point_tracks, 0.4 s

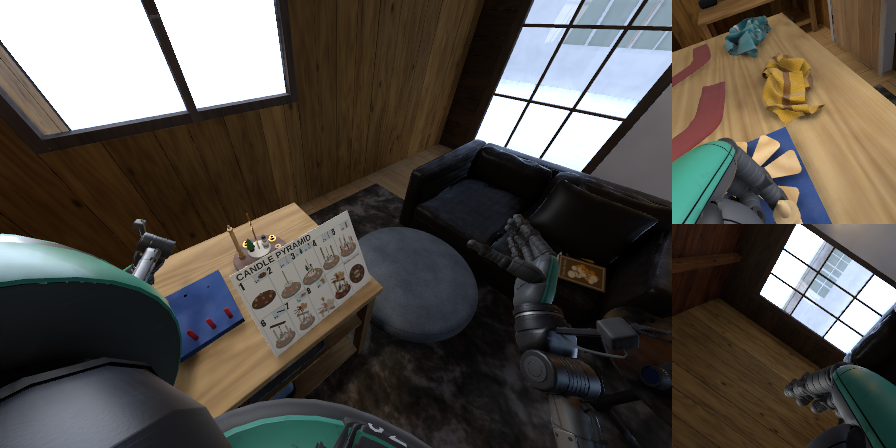R 304 17 423, -46 -71 53, 89 -38 26, 96, tips 15 -12 123, 21 106 124, 4 106 125, -13 107 122, -28 104 102. L -589 187 687, -23 50 84, 78 -43 46, 4, tips 14 -32 124, 16 -57 126, 6 -44 69, -10 -40 61, -21 -40 55. Base. Head 22 43. Camera 766, 0 -73 -68
0: (559.1, 286.9, 0.359)
1: (473.8, 244.5, 0.408)
2: (516.8, 220.4, 0.438)
3: (0.015, -0.012, 0.123)
4: (0.021, 0.106, 0.124)
5: (0.004, 0.106, 0.125)
6: (-0.013, 0.107, 0.122)
7: (-0.028, 0.104, 0.102)
10: (120.4, 271.6, 0.587)
11: (147.5, 281.8, 0.692)
12: (138.4, 286.1, 0.681)
13: (0.014, -0.032, 0.124)
14: (0.016, -0.057, 0.126)
15: (0.006, -0.044, 0.069)
16: (-0.010, -0.040, 0.061)
17: (-0.021, -0.040, 0.055)
base: (0.000, 0.000, 0.000)
head: (0.384, 0.749)

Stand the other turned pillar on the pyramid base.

0: (559.4, 287.0, 0.359)
1: (474.0, 244.6, 0.407)
2: (517.0, 220.5, 0.438)
10: (131.4, 255.2, 0.571)
11: (159.0, 267.9, 0.678)
12: (151.3, 270.7, 0.671)
13: (0.017, -0.047, 0.119)
14: (0.018, -0.042, 0.120)
15: (0.006, -0.044, 0.065)
16: (-0.010, -0.040, 0.058)
17: (-0.021, -0.040, 0.052)
base: (0.000, 0.000, -0.001)
